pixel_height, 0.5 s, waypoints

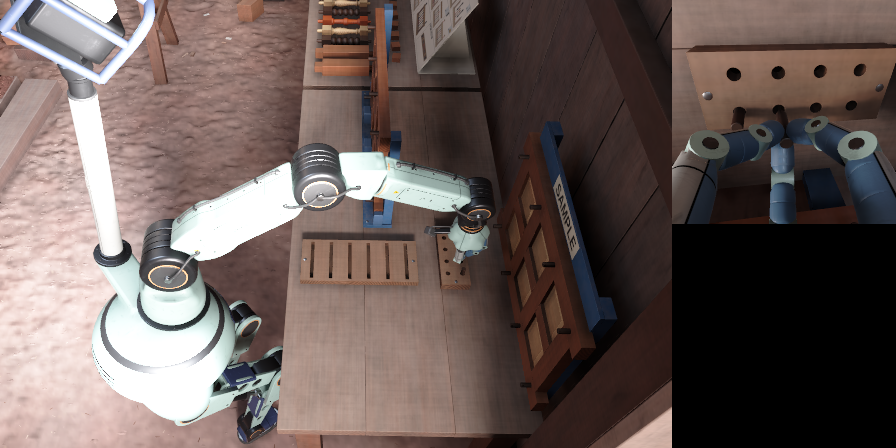R 318 1220 803, 9 99 13, 50 -15 85, 3, tips 0 -9 146, 9 5 146, -9 4 146. Base. Camera 1289, 0 81 59, 100 0 0

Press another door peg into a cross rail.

R429233130471483490507t500517490i477486482m523490484 B500500500
